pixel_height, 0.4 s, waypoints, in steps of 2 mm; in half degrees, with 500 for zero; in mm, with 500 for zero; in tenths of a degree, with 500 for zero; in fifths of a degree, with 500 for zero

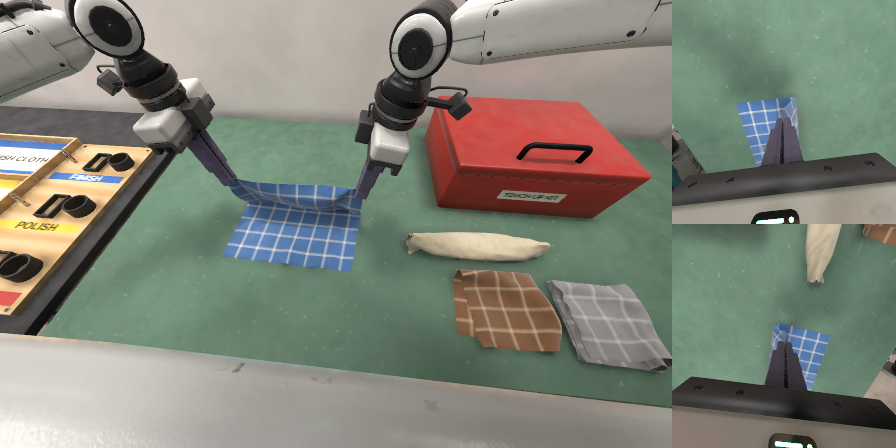R 53 345 329, -17 98 8, -11 6 -99, 2. L -224 341 362, 17 98 4, 12 -6 99, 2. Base. Head 6 54. Camera 1269, 0 81 58, 100 0 0

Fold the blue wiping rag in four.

R358206453504500500498 L224193454504500499498 B500500500
